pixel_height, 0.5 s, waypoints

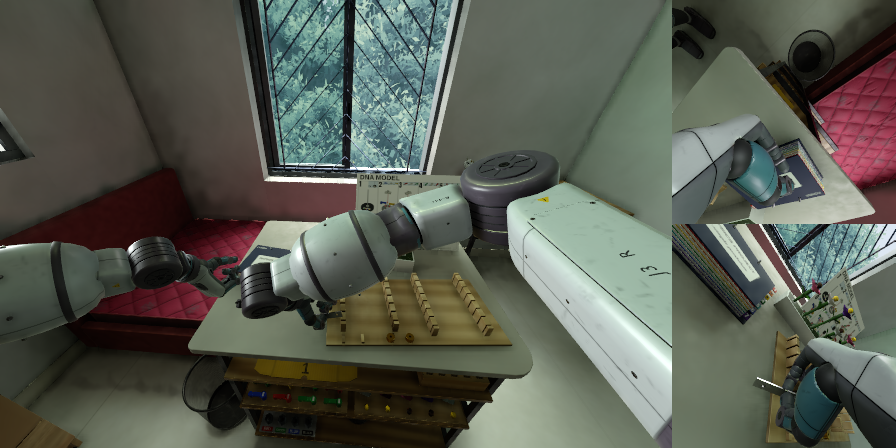R -23 541 379, 41 90 -14, 37 -2 93, 0, tips 24 48 132, 28 66 133, 9 54 83. L -320 484 529, 24 25 94, -19 -94 30, 0, tips 21 -43 153, 24 -73 155, 9 -54 93. Base. Head 0 32. Camera 576, 0 53 85, 100 0 0

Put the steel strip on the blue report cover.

R326316040t501499500i500502501m500502498 L233264092t500500500i500500500m500500500 B500500500 E500501
